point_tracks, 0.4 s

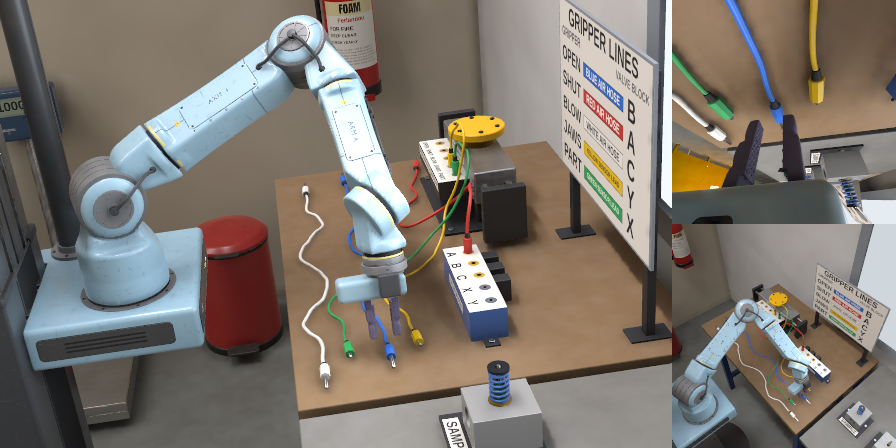R 87 160 1569, 14 97 19, 99 -15 7, 24. Camera 870, -11 -90 -43
0: (381.5, 251.1, 1.547)
1: (377.4, 328.5, 1.568)
2: (405.5, 323.9, 1.571)

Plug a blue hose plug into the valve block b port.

0: (384.1, 267.1, 1.547)
1: (379.6, 344.1, 1.568)
2: (407.9, 339.7, 1.571)
